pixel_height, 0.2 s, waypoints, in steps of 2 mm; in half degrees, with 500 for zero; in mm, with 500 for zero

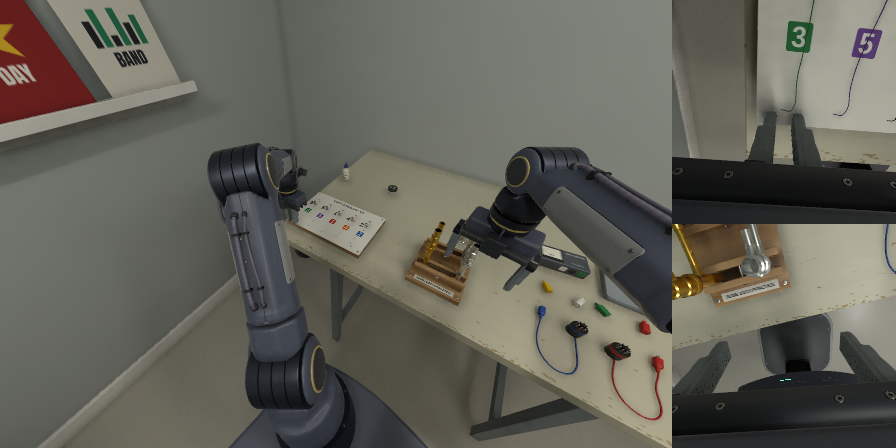R 293 400 289, 0 100 0, 73 0 -68, 110. L -153 564 613, 0 100 -1, 83 -1 -55, 15. Camera 1454, 0 69 72, 100 0 0

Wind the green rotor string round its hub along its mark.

R477266527500500500500 L292217446
